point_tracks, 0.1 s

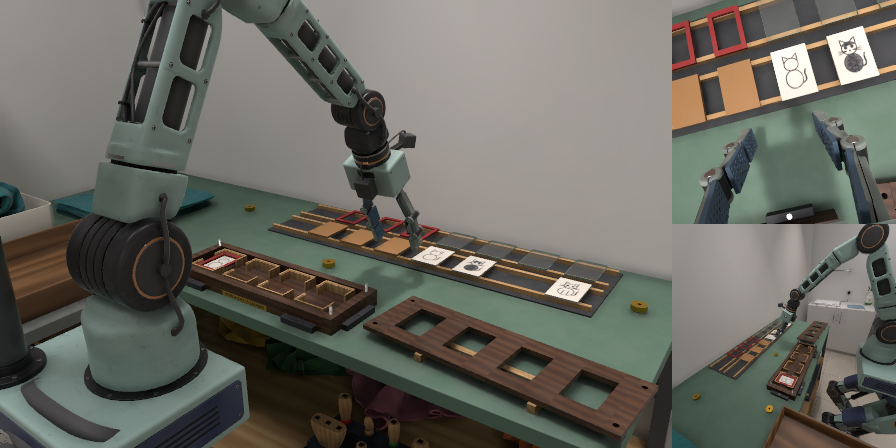R 114 19 1159, 28 74 62, 79 19 -58, 70. Base. Camera 512, -3 -94 -35
0: (380.2, 184.1, 1.085)
1: (375.2, 228.5, 1.185)
2: (415.5, 238.1, 1.132)
base: (0.000, 0.000, 0.000)

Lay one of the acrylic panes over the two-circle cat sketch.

0: (410.1, 184.2, 1.079)
1: (402.8, 228.6, 1.179)
2: (444.6, 238.2, 1.126)
